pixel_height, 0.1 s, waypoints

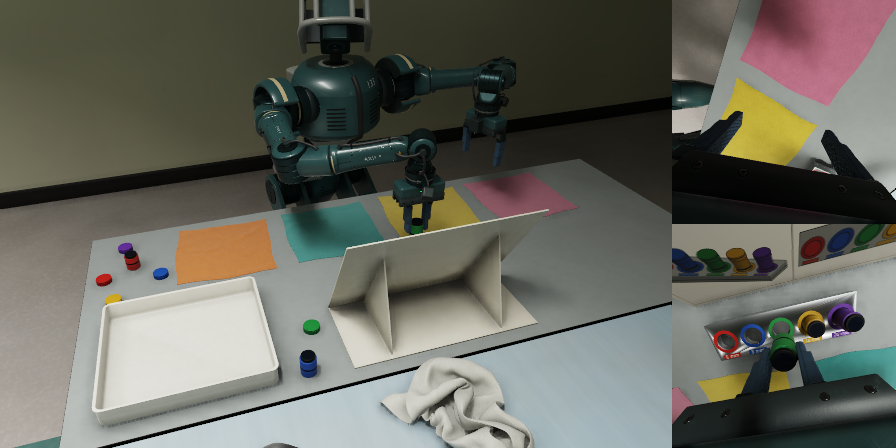R 176 683 1087, -1 100 1, -96 0 -30, 33. L 396 637 1386, 0 100 1, 52 1 -85, 110. Base. Camera 807, -1 53 85, 100 2 0

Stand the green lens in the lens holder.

R416233098500499498467 L480153170500501500500 B500500500
